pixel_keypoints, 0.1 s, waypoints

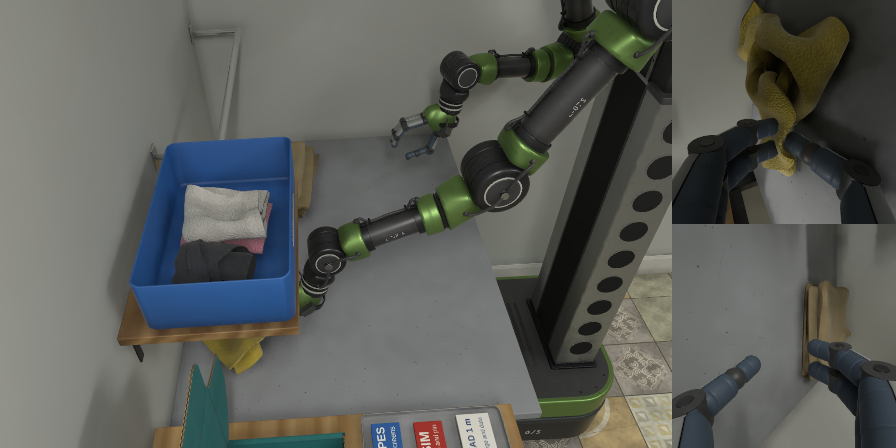R 173 -196 1457, -74 56 37, -67 -52 -53, 43, tips 0 -30 146, 12 30 147, -12 30 147. L -161 218 1196, -80 58 17, 51 50 70, 3, tips 0 8 142, 12 -12 145, -12 -11 144. Base. Camera 1001, -3 -73 -68

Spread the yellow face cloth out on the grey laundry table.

R604341500574397502558372499t500501500i500500500m500500500 L480596499437646496433642500t500485493i500515494m500514494 B500500500
